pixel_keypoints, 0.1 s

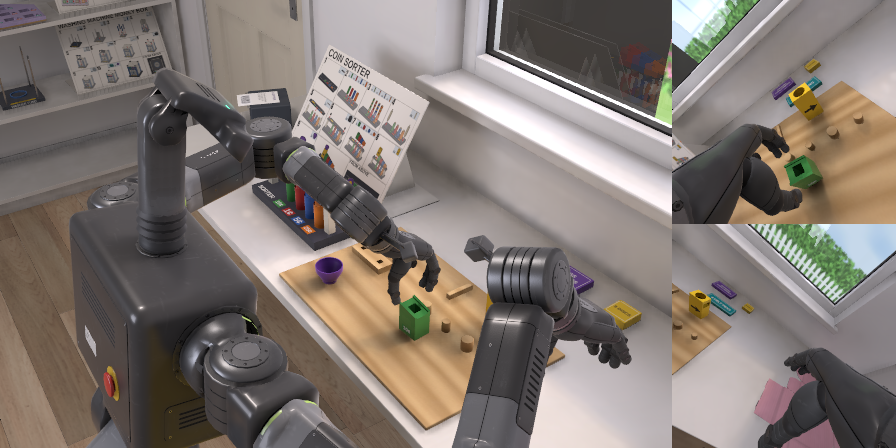R 291 182 1004, 3 84 55, 85 -31 43, 96, tips 15 -12 123, 21 106 124, 4 106 125, -13 107 122, -28 104 102. L 135 118 1411, 3 84 55, -81 34 -48, 54, tips 15 -12 125, 24 -81 125, 6 -81 125, -10 -40 66, -22 -39 60. Base. Camera 985, -3 -83 -55

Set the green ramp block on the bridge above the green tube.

R740601500693738500759686500 L580519507561614506594588508t500501500i500500500m500500500r500500500l500500500 B500500500
